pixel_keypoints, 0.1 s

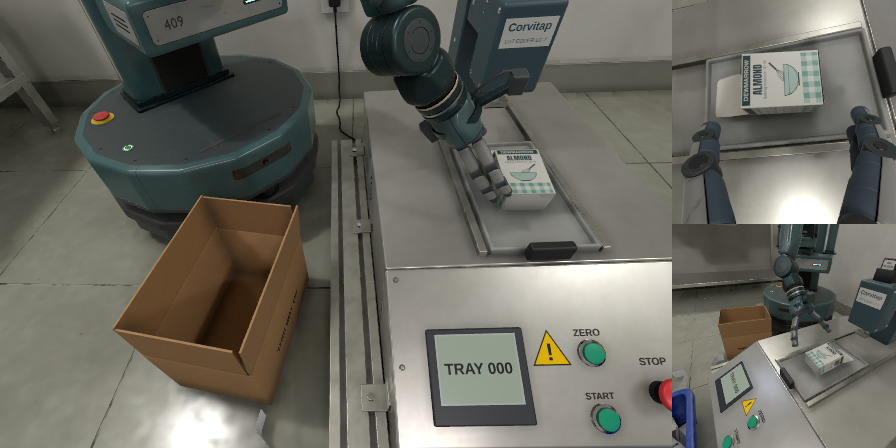R 224 -96 499, 69 43 58, -5 83 -56, 106, tips 0 -64 122, 10 63 123, -10 63 123. Camera 614, -5 -67 -74

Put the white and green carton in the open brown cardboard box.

R612327504643360504661453506t500500500i500499500m500500499
